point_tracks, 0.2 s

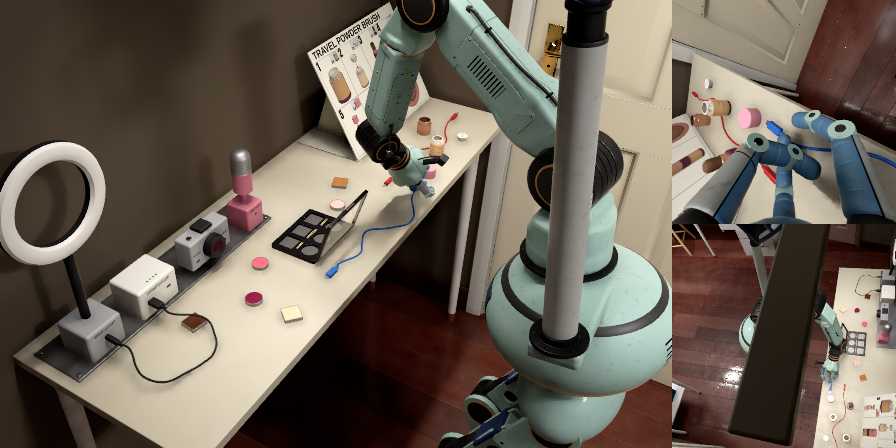R 212 -97 1648, 50 31 81, -52 86 -1, 28, tips 0 28 103, 17 9 146, -16 10 146. Base. Camera 1084, 0 -80 -60
0: (403.4, 162.6, 1.551)
1: (430.0, 173.1, 1.649)
2: (419.4, 190.6, 1.648)
3: (0.000, 0.028, 0.103)
4: (0.017, 0.009, 0.146)
5: (-0.016, 0.010, 0.146)
base: (0.000, 0.000, 0.000)

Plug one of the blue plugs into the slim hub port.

0: (403.4, 162.6, 1.551)
1: (429.9, 172.9, 1.648)
2: (419.2, 190.7, 1.648)
4: (0.018, 0.009, 0.146)
5: (-0.017, 0.010, 0.146)
